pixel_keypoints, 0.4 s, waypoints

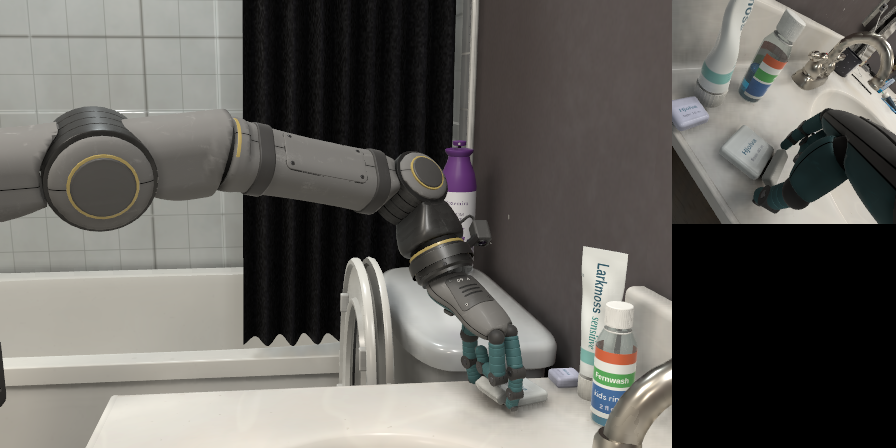R 155 160 679, 14 96 25, 38 19 -91, 33, tips 12 8 104, 13 70 105, 5 37 61. Camera 313, 0 -98 -20

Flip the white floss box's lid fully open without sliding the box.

R612590483636724501669758495t500499500i500500500m500500501
